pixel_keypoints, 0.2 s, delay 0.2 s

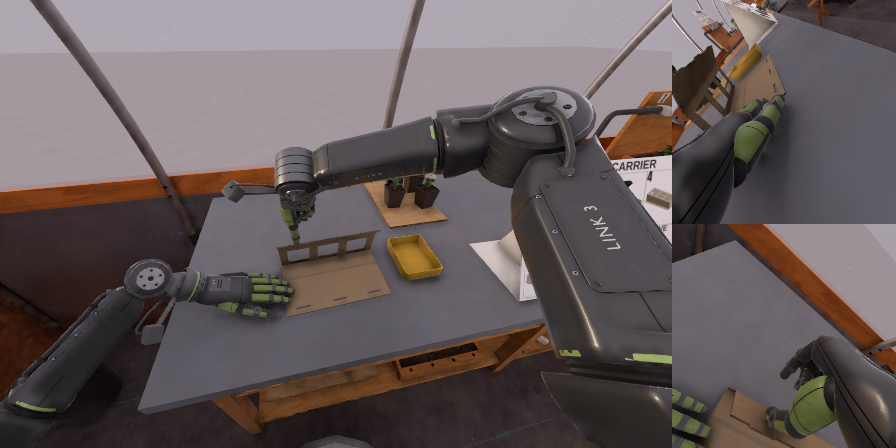R -98 18 555, 0 79 62, -24 -60 77, 24, tips 15 20 124, 15 73 125, 6 44 74, -10 40 66, -21 39 59. L -201 211 555, 18 70 70, -95 29 -5, 30, tips 55 -104 74, 27 -143 97, 4 -154 101, -18 -145 98, -39 -121 88. Base. Camera 1284, 0 -77 -64

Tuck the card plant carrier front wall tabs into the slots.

R455478504463558464461539484t500499500i499501500m500500500r500500500l500500500 L394599520407641511421636513t500500500i500505505m503527522r500500499l500498497 B500500500
